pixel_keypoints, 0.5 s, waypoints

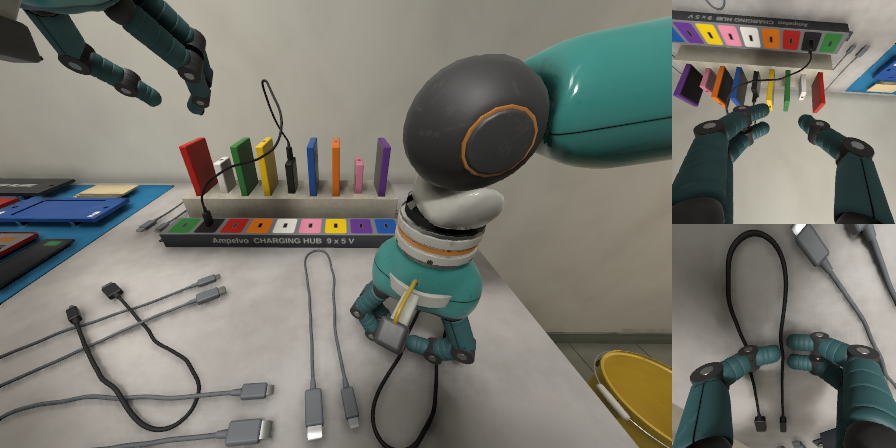R 77 139 266, 0 83 55, -85 -29 43, 5, tips 0 -12 129, 12 11 130, -12 10 130. L -175 -139 241, 0 20 98, -100 0 0, 32, tips 0 25 146, 12 -24 147, -12 -24 146. Base. Head 0 33. Camera 260, 0 -84 -54

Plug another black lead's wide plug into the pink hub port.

R587565502574682506557670498t500508501i500492501m500491501 L176098500308303500361302500t500500500i500500500m500500500 E500500
